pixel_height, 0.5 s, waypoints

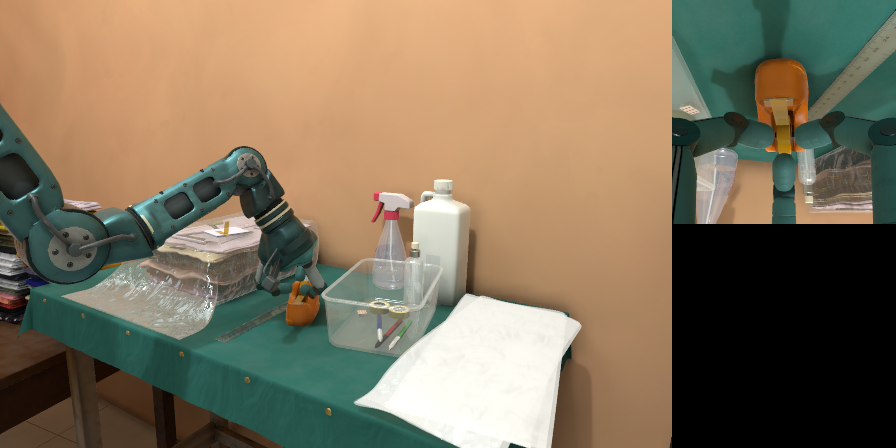R -66 292 835, 12 85 52, -75 -26 60, 20, tips 0 -18 137, 16 9 136, -16 9 136. Camera 351, 0 21 98, 100 0 0

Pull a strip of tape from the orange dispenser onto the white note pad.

R300287057493491502501t500500500i500500500m500500500
